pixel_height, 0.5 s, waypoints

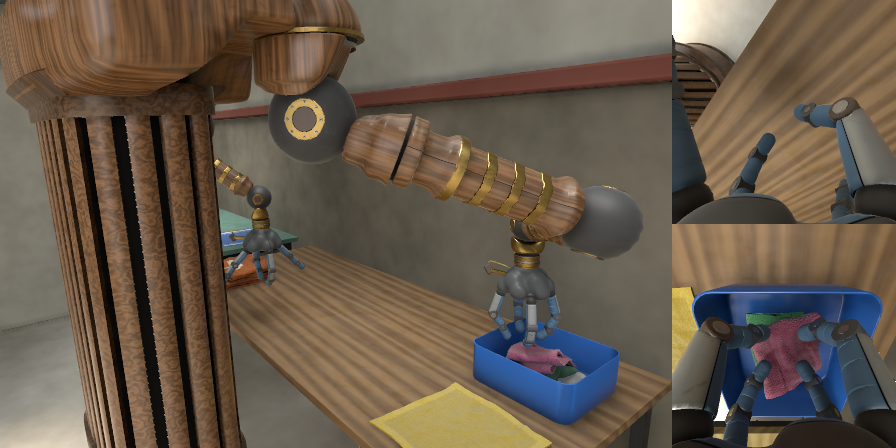R 456 532 1043, 1 100 -1, 98 -1 -17, 58, tips 0 -39 179, 38 0 179, 0 39 179, -40 0 178. L -264 510 1464, 0 100 0, -52 0 85, 44, tips 0 32 179, 146 0 157, 0 -32 179, -144 0 159. Base. Camera 649, -1 22 98, 100 4 0

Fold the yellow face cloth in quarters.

R520314173501500502501t500500500i500500500m500500500r500500500 L264277139500500500501t500500500i500500500m500500500r498500498
